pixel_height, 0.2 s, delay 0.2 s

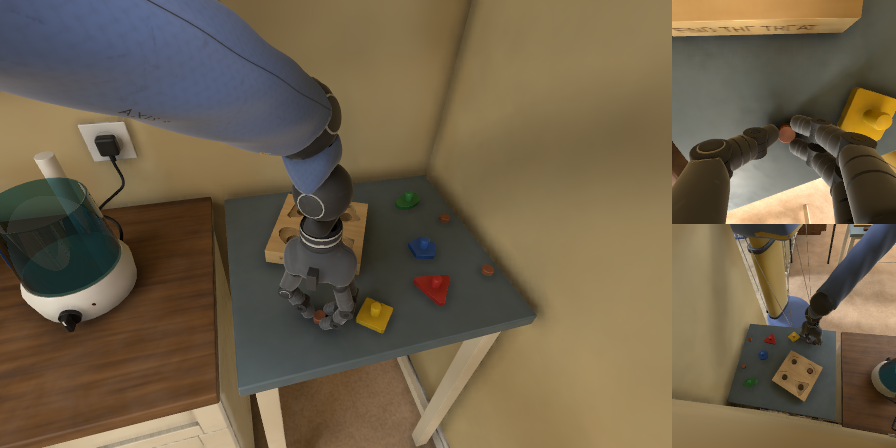R -6 528 359, -1 100 0, 97 1 -22, 12, tips 0 -18 177, 15 17 178, -15 18 178. Base. Camera 551, 3 67 74, 100 -5 0

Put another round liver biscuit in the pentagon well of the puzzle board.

R320294048500489500488t500505499i500497499m500496499 B500500500
